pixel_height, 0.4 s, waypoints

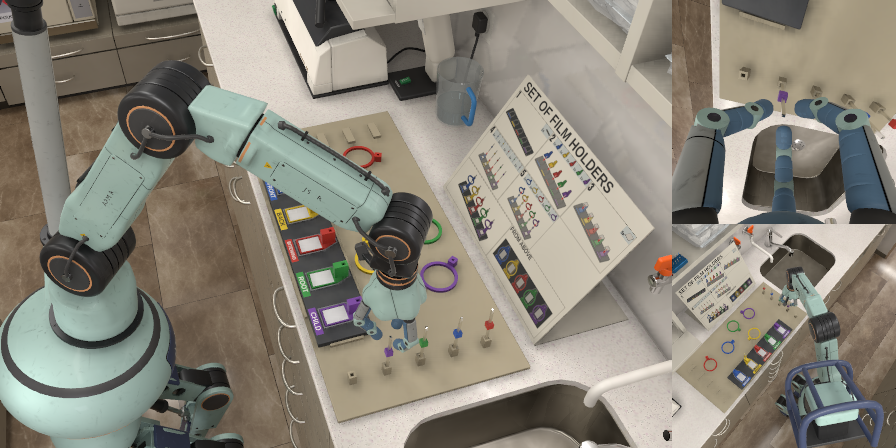R 77 960 643, -1 100 1, 100 1 3, 26, tips 0 -21 146, 18 11 146, -18 10 147. Base. Camera 1086, -1 74 68, 100 1 0

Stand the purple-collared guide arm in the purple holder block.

R389340101499500500501t500501500i500500500m500500500 B500500500
